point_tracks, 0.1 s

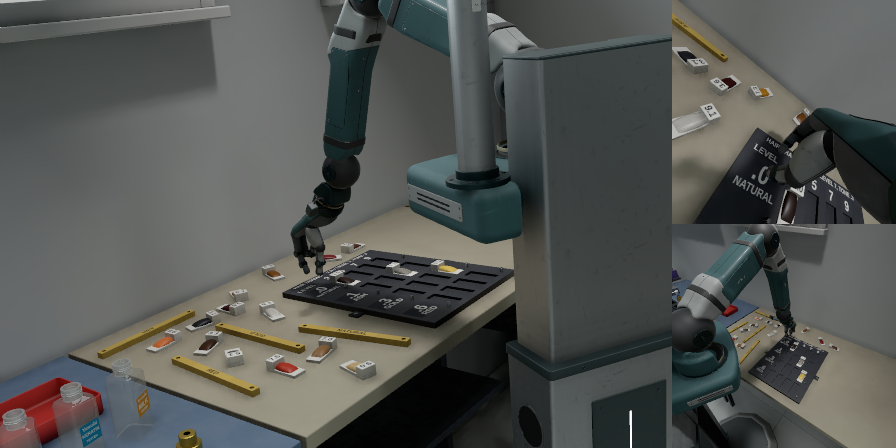R -50 94 1673, 14 98 17, -69 -3 73, 12, tips 15 27 125, 15 66 126, 7 42 73. Base. Camera 582, -11 -96 -26
0: (303.1, 211.9, 1.653)
1: (316.3, 267.9, 1.662)
2: (306.2, 266.8, 1.685)
3: (0.015, 0.027, 0.125)
4: (0.015, 0.066, 0.126)
5: (0.007, 0.042, 0.073)
base: (0.000, 0.000, 0.000)

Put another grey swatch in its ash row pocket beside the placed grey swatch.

0: (289.8, 218.1, 1.626)
1: (295.4, 276.8, 1.624)
2: (286.7, 275.1, 1.649)
5: (0.006, 0.043, 0.074)
